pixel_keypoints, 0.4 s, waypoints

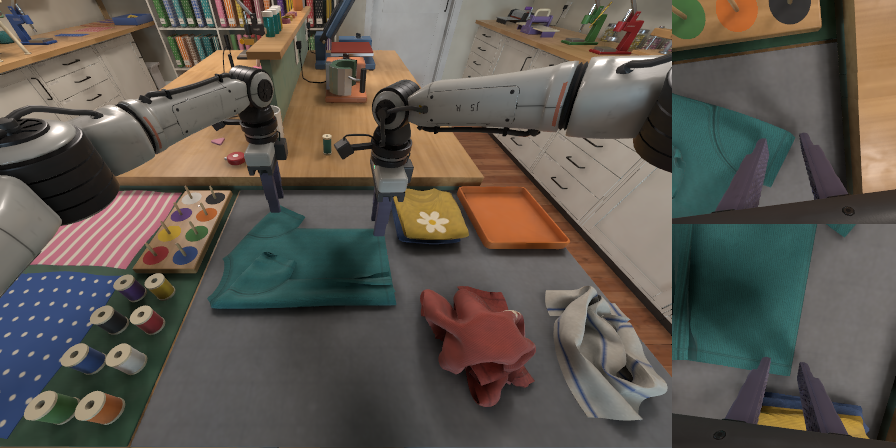R 96 -1 569, 0 70 71, -1 -71 70, 36. L -148 -58 622, 0 70 71, -1 -71 70, 42. Base. Head 0 46. Camera 1258, 0 -70 -72

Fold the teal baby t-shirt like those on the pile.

R547443524541518521538492520 L432410526443459522439483524 B500500500 E500501
